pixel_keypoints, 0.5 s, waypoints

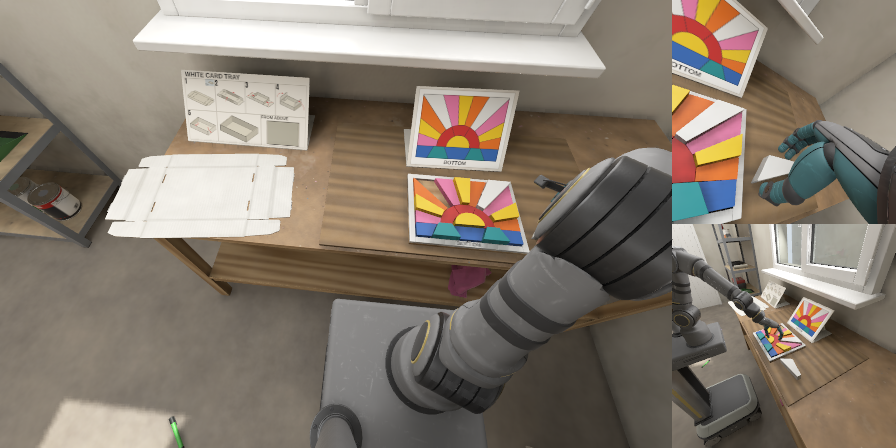R 498 -36 640, -1 50 86, 71 -60 36, 44, tips 13 11 104, 18 68 105, 3 68 105. Base. Camera 692, 0 -51 -86

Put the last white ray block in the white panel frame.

R768448628732510600726474616t500495500i500504500m500504500
